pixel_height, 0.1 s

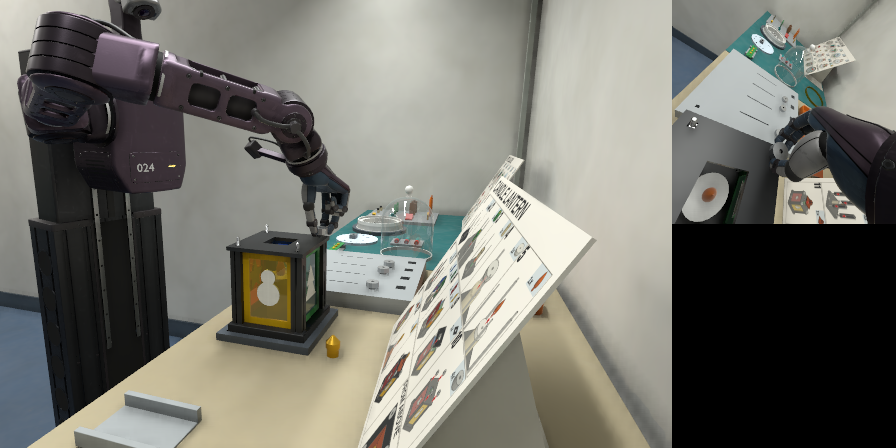R -24 151 705, 0 100 -2, 58 2 82, 18, tips 12 25 104, 20 55 105, 5 55 105, -8 34 53, -17 33 48. Base. Camera 287, 0 20 98, 100 -2 0

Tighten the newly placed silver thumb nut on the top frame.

R319227136500544499485t502512496i499492498m500493498r500500499l500500498 B500500500
